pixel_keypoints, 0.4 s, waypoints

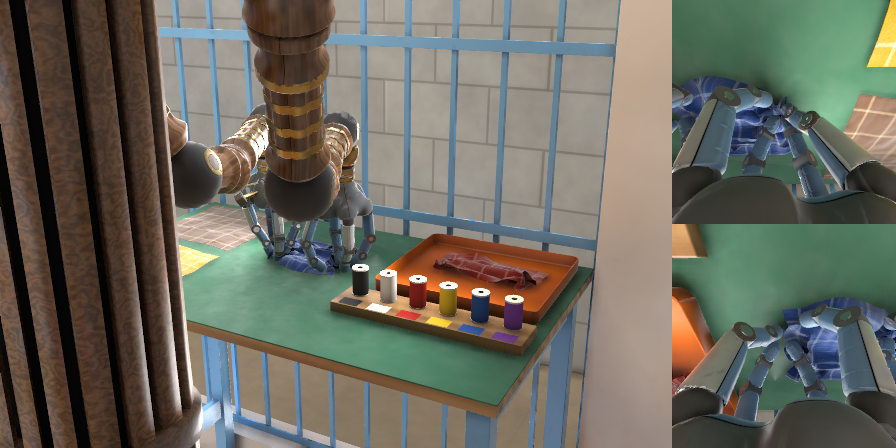R 13 80 1646, 3 94 33, -24 -31 92, 15, tips 0 -16 179, 45 -1 178, 0 19 179, -23 0 179. L -137 51 1725, 3 94 34, -97 11 -22, 8, tips 0 9 183, 37 0 178, 2 -18 182, -9 -2 183. Base. Camera 618, -2 -94 -33

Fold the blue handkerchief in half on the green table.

R501476503503559507501553499t500509500i501501500m501492500r507500500 L434460501433537501442536500t500469477i465500482m498545468r546502468 B500500500
